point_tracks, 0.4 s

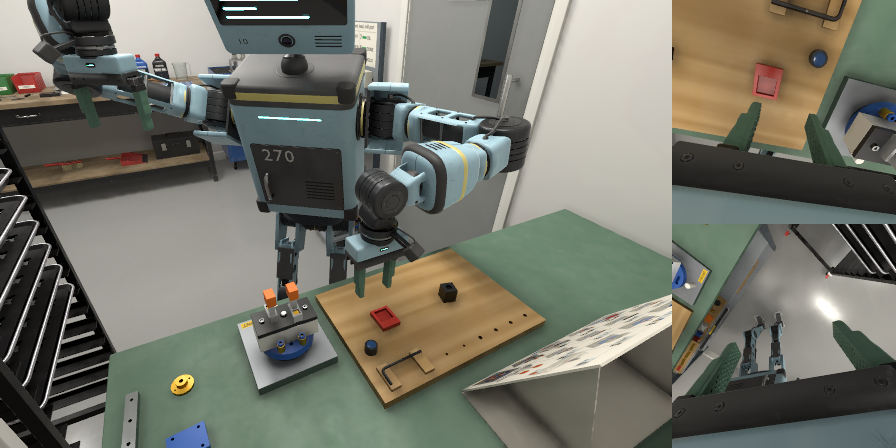R -427 -201 691, 0 85 52, -98 -10 17, 110. L 76 124 706, 0 85 53, -89 24 -38, 53. Base. Camera 603, 0 -85 -53
0: (97.1, 54.2, 0.628)
1: (148.5, 122.8, 0.681)
2: (90.6, 119.7, 0.702)
10: (376.5, 235.2, 0.643)
11: (356.8, 290.1, 0.692)
12: (387.8, 279.1, 0.720)
base: (0.000, 0.000, 0.000)

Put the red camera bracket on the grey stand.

0: (97.0, 54.5, 0.628)
1: (148.3, 123.1, 0.681)
2: (90.5, 119.9, 0.702)
10: (388.7, 259.9, 0.685)
11: (369.4, 309.9, 0.735)
12: (398.2, 298.7, 0.763)
